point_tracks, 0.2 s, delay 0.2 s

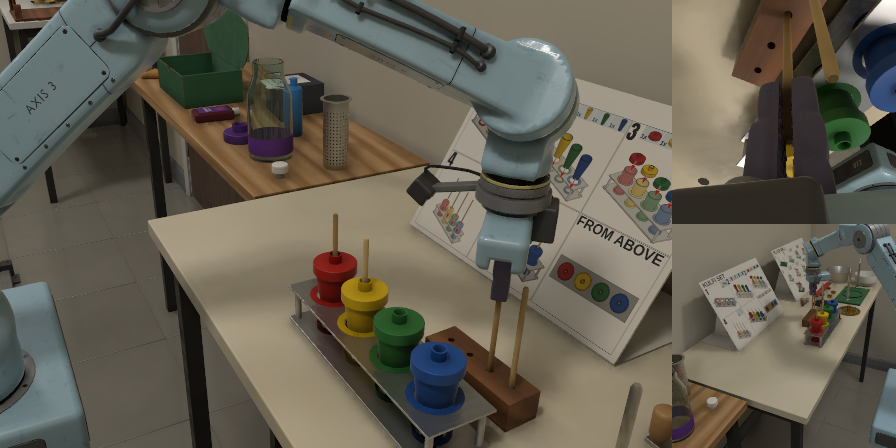R 166 60 689, -1 90 44, -31 41 -85, 5. Camera 496, 1 -90 -44
0: (514.9, 171.4, 0.636)
1: (501.5, 276.6, 0.699)
2: (498.9, 288.5, 0.678)

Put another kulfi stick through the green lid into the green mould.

0: (510.7, 103.2, 0.609)
1: (496.9, 219.6, 0.671)
2: (494.4, 229.1, 0.652)
